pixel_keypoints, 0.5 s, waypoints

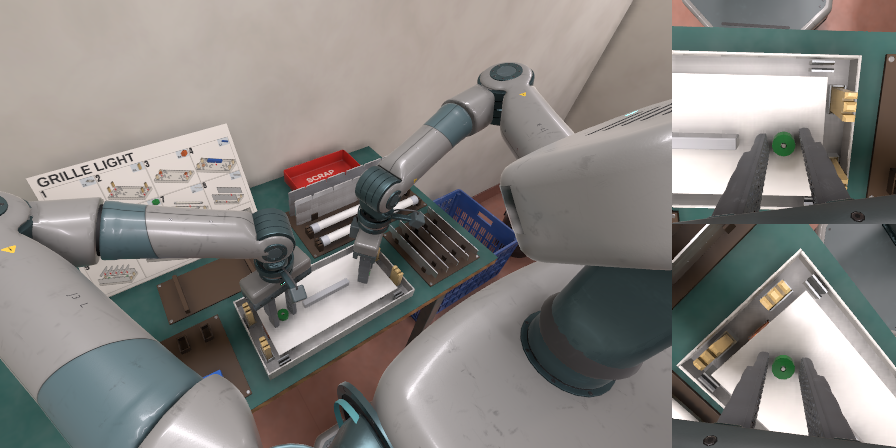R 71 113 834, -4 68 73, -30 69 -66, 35. L -115 195 750, -3 68 73, -74 47 -48, 35. Base. Camera 734, 3 -68 -73

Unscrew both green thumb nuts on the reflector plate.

R534520501539567482516569521 L441587500435624528456640473 B500500500
